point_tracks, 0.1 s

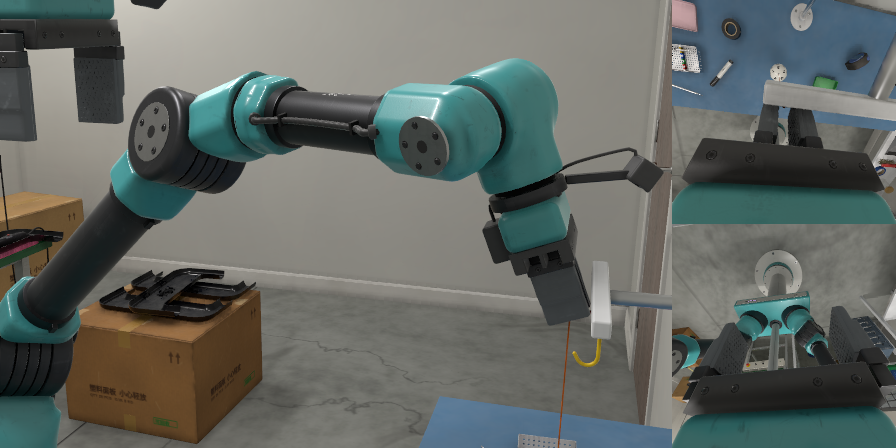R -210 -83 592, 0 97 25, -33 24 -91, 94. L 213 74 724, 35 93 12, -31 24 -92, 15. Camera 1478, 0 -97 -25
0: (42.5, -53.6, 0.562)
1: (102.6, 106.3, 0.644)
2: (3.3, 123.0, 0.540)
10: (522.9, 181.4, 0.709)
11: (564.0, 308.9, 0.708)
12: (565.6, 296.4, 0.740)

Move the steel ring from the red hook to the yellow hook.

0: (42.4, -53.7, 0.562)
1: (102.5, 106.2, 0.644)
2: (3.2, 122.9, 0.540)
10: (513.8, 177.7, 0.711)
11: (555.3, 303.0, 0.714)
12: (556.7, 294.1, 0.737)
